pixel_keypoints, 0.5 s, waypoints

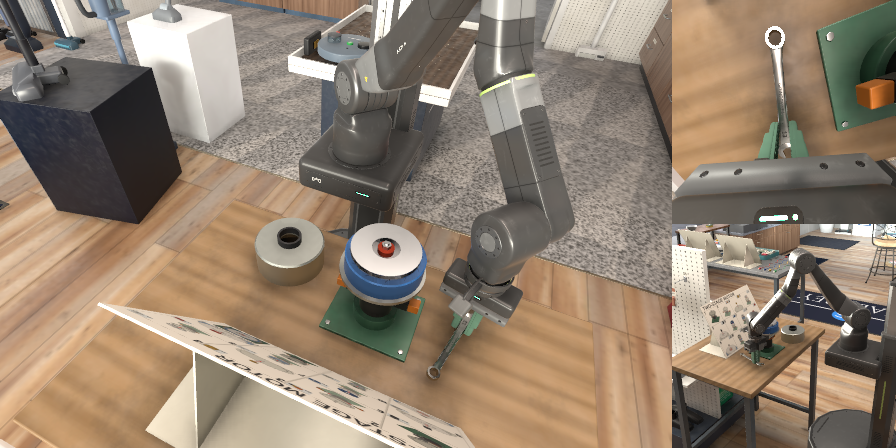R 225 176 680, -4 72 69, -79 -45 42, 14. Base. Camera 614, 4 -72 -69

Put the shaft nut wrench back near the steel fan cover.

R660493304640587331628575328 B500500500
